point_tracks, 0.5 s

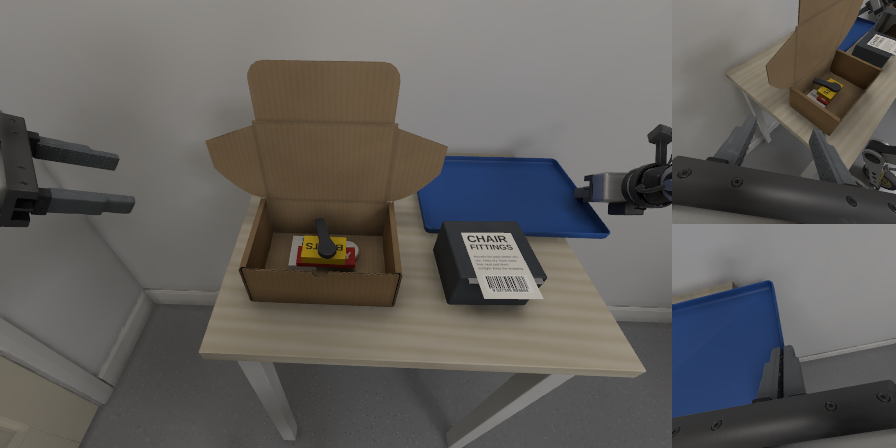R 496 -62 633, 3 -2 100, 100 3 -3, 2. L -261 -50 370, 58 4 81, 53 73 -42, 64. Base. Head 2 46. Camera 435, 0 -69 -72
0: (639.1, 186.3, 0.513)
1: (577.5, 191.8, 0.633)
2: (588.9, 192.1, 0.632)
10: (-49.6, 159.4, 0.272)
11: (120.5, 206.2, 0.352)
12: (103.4, 157.3, 0.387)
base: (0.000, 0.000, 0.000)
head: (0.039, 0.806)

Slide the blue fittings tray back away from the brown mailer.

0: (586.0, 178.4, 0.527)
1: (535.0, 185.3, 0.647)
2: (547.1, 185.6, 0.647)
10: (-49.8, 159.2, 0.272)
11: (120.4, 206.1, 0.352)
12: (103.3, 157.2, 0.387)
